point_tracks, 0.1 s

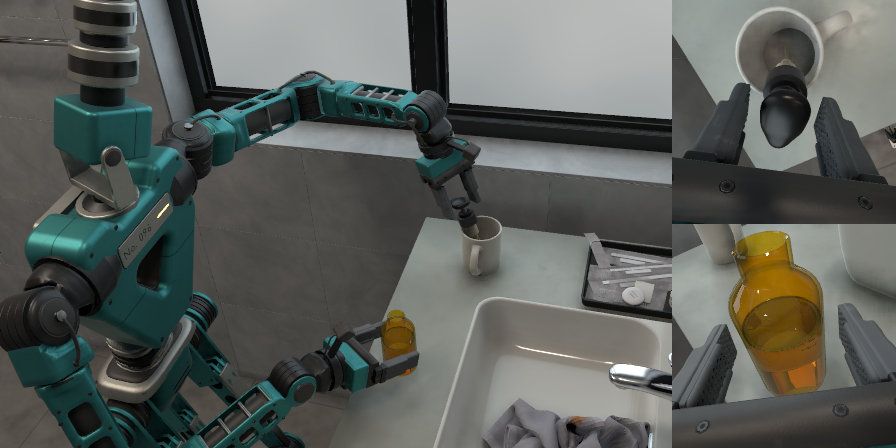R 103 211 1357, 82 -20 53, 56 46 -69, 82. L 244 -39 1515, 39 80 45, -82 52 -23, 53. Camera 1063, -11 -78 -61
0: (337.5, 364.3, 1.293)
1: (376.6, 327.7, 1.392)
2: (412.3, 360.7, 1.321)
10: (439.9, 151.1, 1.460)
11: (445.3, 212.8, 1.507)
12: (474.6, 193.5, 1.523)

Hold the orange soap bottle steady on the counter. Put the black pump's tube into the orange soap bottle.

0: (344.3, 361.9, 1.301)
1: (383.5, 326.3, 1.398)
2: (417.8, 357.7, 1.330)
10: (443.1, 159.7, 1.469)
11: (449.1, 220.4, 1.516)
12: (477.0, 201.7, 1.532)
